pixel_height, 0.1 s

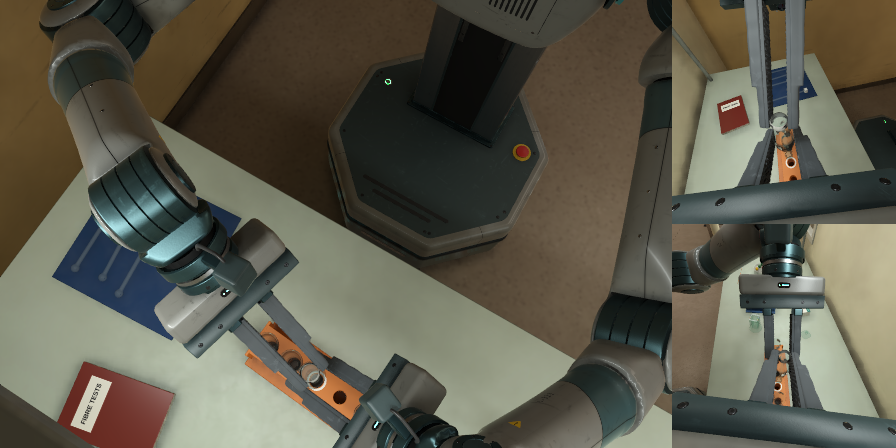R -31 688 37, 50 71 -50, -72 1 -70, 19. L -30 748 34, -57 72 40, 57 0 82, 29. Camera 983, 0 96 27, 100 0 0

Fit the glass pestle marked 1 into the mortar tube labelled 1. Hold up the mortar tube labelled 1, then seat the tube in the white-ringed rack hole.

R304367292500500500481 L308372235500500500490
